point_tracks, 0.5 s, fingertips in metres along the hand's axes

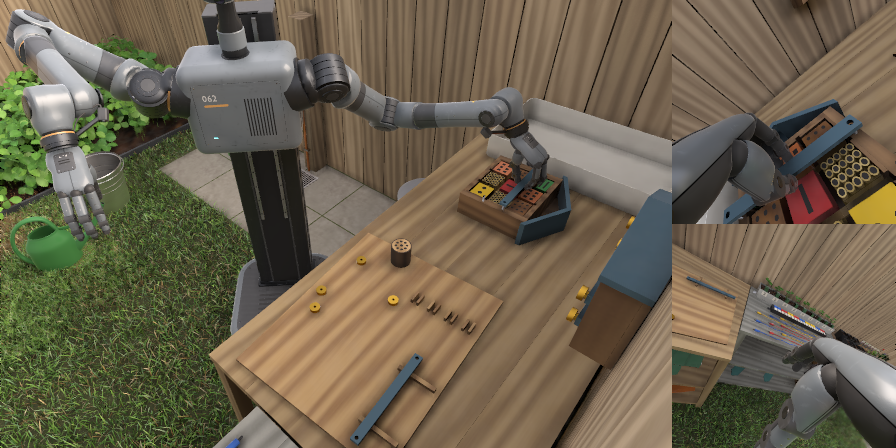R -484 -25 974, 6 73 68, 37 62 -69, 96, tips 17 -13 122, 29 106 123, 6 107 125, -18 107 121. L 517 -117 1317, 6 73 68, -72 -44 54, 15, tips 16 -31 124, 25 -62 125, 6 -62 125, -13 -42 57. Base. Camera 946, -5 -73 -68
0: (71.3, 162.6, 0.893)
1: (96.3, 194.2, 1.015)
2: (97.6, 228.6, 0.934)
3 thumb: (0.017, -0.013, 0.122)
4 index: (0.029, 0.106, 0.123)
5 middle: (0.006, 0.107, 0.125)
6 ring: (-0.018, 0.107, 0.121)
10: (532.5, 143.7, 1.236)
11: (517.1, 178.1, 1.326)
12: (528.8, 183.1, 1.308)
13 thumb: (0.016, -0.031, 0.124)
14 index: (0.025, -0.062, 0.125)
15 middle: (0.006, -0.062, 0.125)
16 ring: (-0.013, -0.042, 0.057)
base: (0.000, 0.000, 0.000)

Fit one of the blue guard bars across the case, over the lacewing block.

10: (531.6, 146.7, 1.242)
11: (518.8, 181.8, 1.328)
12: (525.5, 184.6, 1.318)
13 thumb: (0.019, -0.051, 0.117)
14 index: (0.024, -0.053, 0.122)
15 middle: (0.006, -0.050, 0.120)
